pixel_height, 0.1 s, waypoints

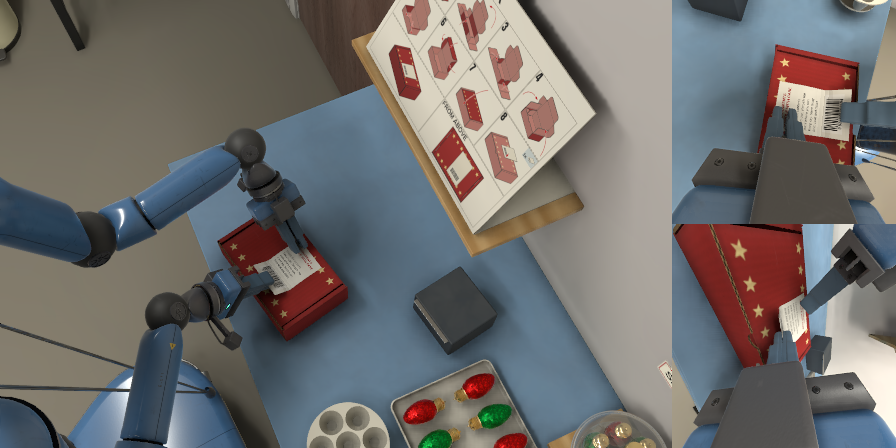R -184 1389 535, 66 57 48, 46 -82 34, 0. L -123 1388 611, 37 77 -52, -81 -1 -59, 8. Base. Camera 1479, -3 90 43, 100 3 0

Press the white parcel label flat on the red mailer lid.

R264280089500500500501 L298247077501500500501 B500500500
